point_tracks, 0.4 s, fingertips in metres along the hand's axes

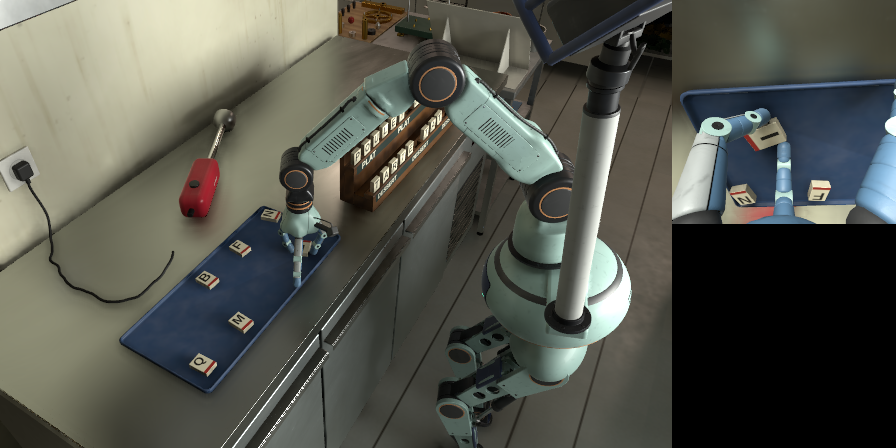R -81 71 1356, 1 75 66, -90 30 -32, 99, tips 0 -27 147, 98 57 126, -29 17 147. Base. Camera 971, -1 -75 -66
0: (299.2, 214.9, 1.277)
1: (324.0, 244.6, 1.376)
2: (279.0, 260.2, 1.337)
3 thumb: (0.000, -0.027, 0.147)
4 index: (0.098, 0.057, 0.126)
5 middle: (-0.029, 0.017, 0.147)
base: (0.000, 0.000, 0.000)

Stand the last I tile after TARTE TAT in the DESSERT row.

0: (299.2, 214.9, 1.277)
1: (322.7, 245.0, 1.374)
2: (280.4, 259.7, 1.338)
3 thumb: (0.000, -0.025, 0.147)
4 index: (0.097, 0.056, 0.126)
5 middle: (-0.021, 0.012, 0.147)
